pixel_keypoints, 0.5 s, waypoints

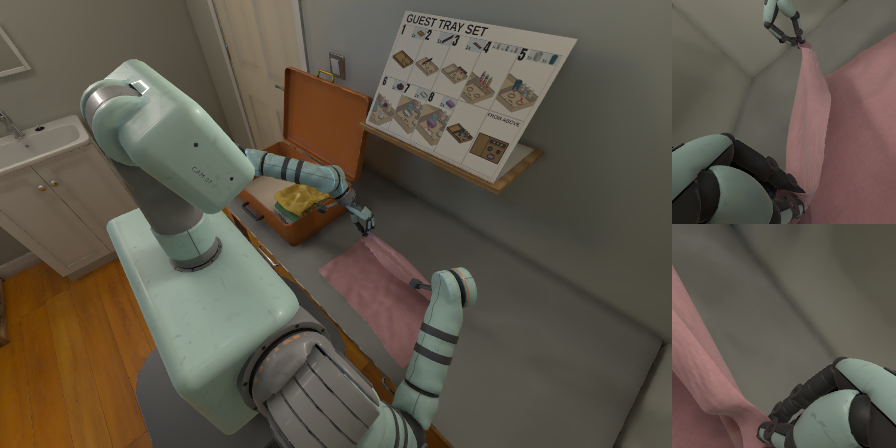R 290 200 785, 3 73 68, 67 -52 53, 0, tips 19 39 103, 18 47 107, 3 39 103. L 86 23 976, 11 73 67, -92 -18 35, 0, tips 15 -42 102, 20 -50 107, 5 -44 105. Base. Camera 836, -7 -69 -72

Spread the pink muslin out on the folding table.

R611592492595643479599637481t500533478i497470483m502492495 L514480488510525485515528484t503472481i495529484m499513493
